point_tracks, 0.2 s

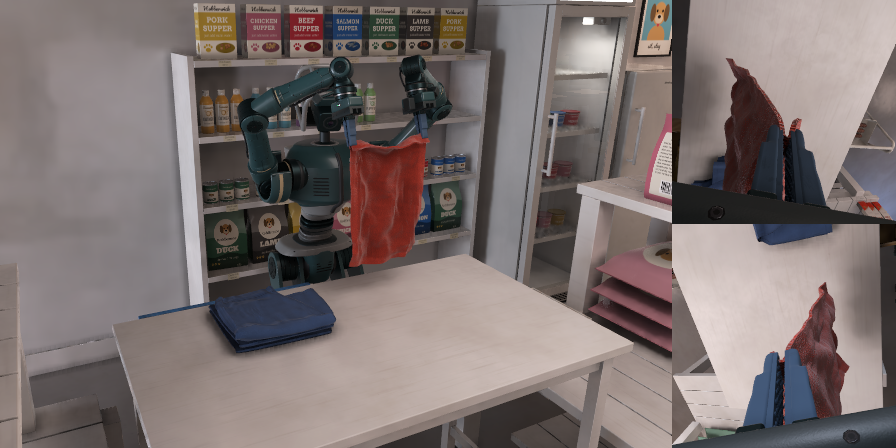R 45 -235 1716, 13 99 5, -45 1 89, 4. L 264 -271 1822, 14 99 5, 45 -2 -89, 4. Base. Camera 1723, 1 -95 -33
0: (345.0, 99.1, 1.709)
1: (352.6, 140.4, 1.705)
2: (348.6, 141.5, 1.727)
10: (416.3, 94.6, 1.816)
11: (424.1, 133.4, 1.812)
12: (419.4, 134.6, 1.833)
base: (0.000, 0.000, 0.000)

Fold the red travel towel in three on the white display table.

0: (344.5, 99.0, 1.709)
1: (351.8, 140.4, 1.707)
2: (348.5, 141.3, 1.725)
10: (415.9, 94.4, 1.816)
11: (423.2, 133.3, 1.813)
12: (419.4, 134.3, 1.831)
base: (0.001, 0.011, -0.004)
